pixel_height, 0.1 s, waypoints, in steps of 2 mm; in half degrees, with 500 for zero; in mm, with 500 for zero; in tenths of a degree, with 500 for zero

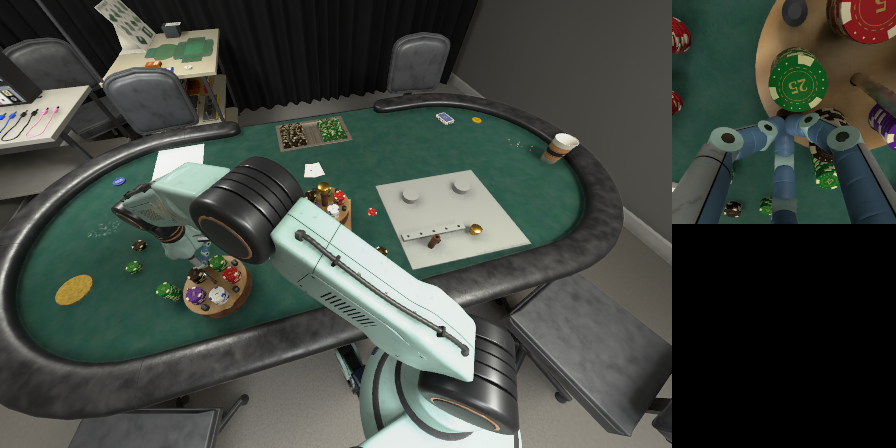R -400 612 291, -1 100 1, -44 0 -90, 0, tips 0 -6 147, 8 4 147, -6 4 148. Base. Camera 1477, 0 82 57, 100 0 0

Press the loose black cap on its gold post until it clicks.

R200255444500500498500t500502498i495498497m505497496 B500500500
